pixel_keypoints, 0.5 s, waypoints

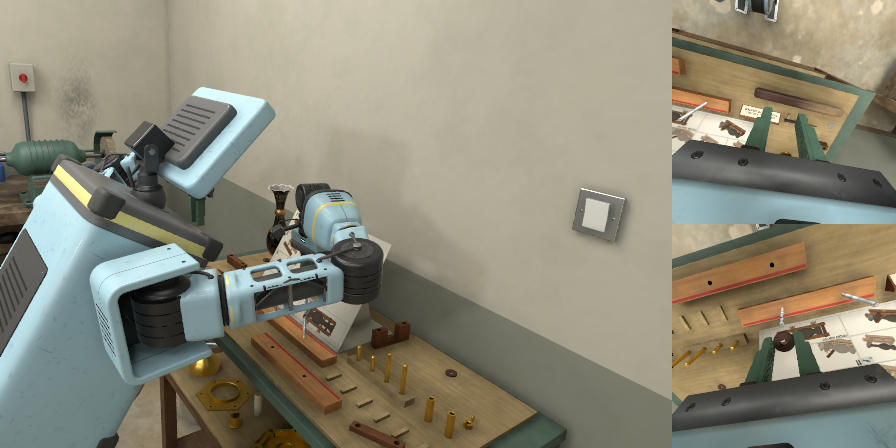R -66 137 1259, -7 95 30, -59 -28 76, 27. L -387 -13 1432, -6 95 29, -62 -27 74, 32. Base. Camera 1487, 7 -95 -30

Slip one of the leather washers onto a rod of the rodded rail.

R471552513474624514465615509 L361429500 B500500500
